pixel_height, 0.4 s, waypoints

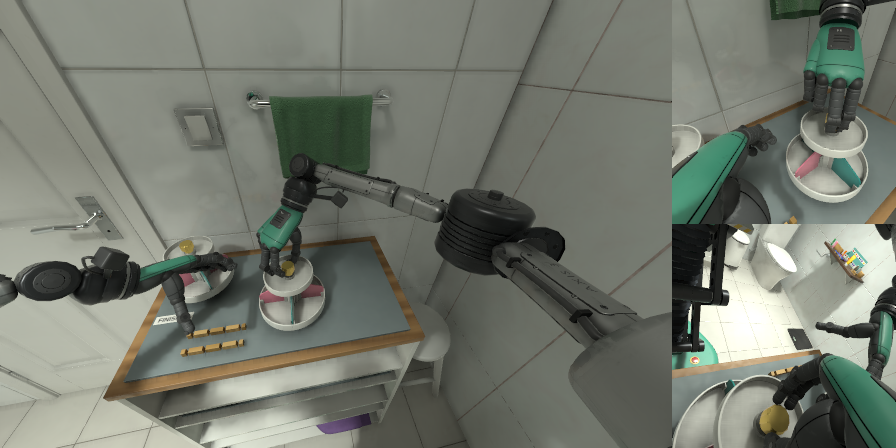R -111 387 358, -1 100 1, -61 0 -79, 30, tips 15 24 124, 24 67 125, 6 70 125, -10 40 66, -22 39 60. L -240 391 280, 57 82 -8, -14 0 -99, 96, tips 15 28 114, 21 -120 114, 4 -122 116, -13 -122 112, -28 -118 91. Base. Camera 554, 1 60 80, 100 -1 0

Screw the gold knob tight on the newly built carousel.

R285265163500500500496t500499500i500498500m500493500r500500499l500500500 L215294163t500500500m500500500r500500500l500500500 B500500500
